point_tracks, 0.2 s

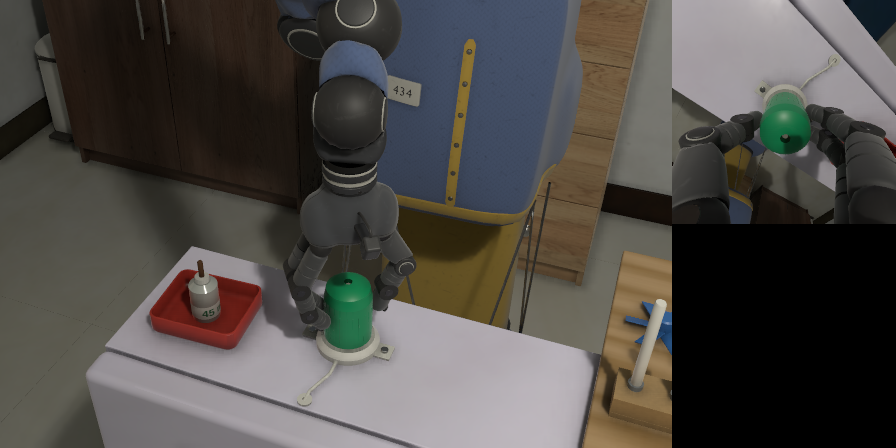R 16 94 1008, 1 80 61, -97 15 -18, 53, tips 0 -38 177, 15 37 179, -15 37 178. Camera 1671, 0 -80 -60
0: (348.4, 222.2, 0.935)
1: (376.9, 295.7, 1.015)
2: (318.9, 305.4, 1.002)
3: (0.000, -0.038, 0.177)
4: (0.015, 0.037, 0.179)
5: (-0.015, 0.037, 0.178)

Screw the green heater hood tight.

0: (348.4, 222.1, 0.935)
1: (370.0, 296.8, 1.013)
2: (326.0, 304.2, 1.003)
3: (0.000, -0.016, 0.170)
4: (0.015, 0.020, 0.175)
5: (-0.015, 0.020, 0.174)
